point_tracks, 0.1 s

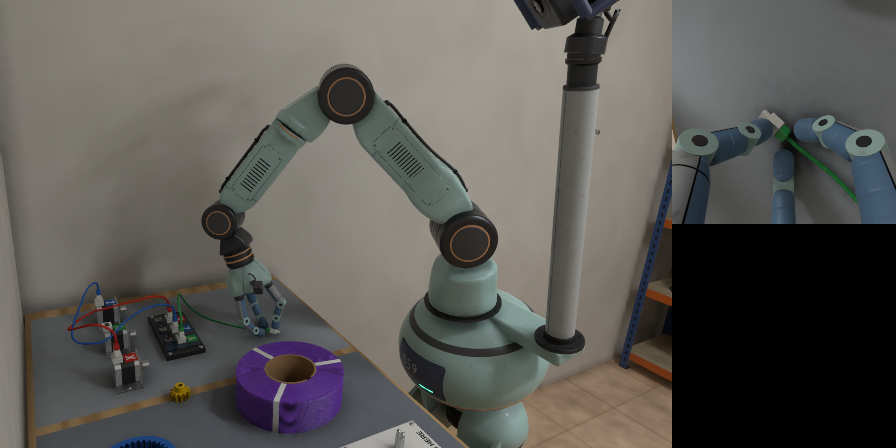R -151 219 1090, 31 92 25, -95 27 16, 22, tips 0 -19 146, 16 9 146, -17 9 146. Base. Camera 552, 6 -96 -29
0: (245.4, 274.7, 1.061)
1: (273.8, 322.2, 1.087)
2: (256.0, 326.8, 1.094)
3: (0.000, -0.019, 0.146)
4: (0.016, 0.009, 0.146)
5: (-0.017, 0.009, 0.146)
base: (0.000, 0.000, 0.000)

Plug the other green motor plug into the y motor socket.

0: (245.5, 275.1, 1.061)
1: (274.0, 322.5, 1.087)
2: (256.0, 327.2, 1.094)
4: (0.016, 0.009, 0.147)
5: (-0.017, 0.010, 0.147)
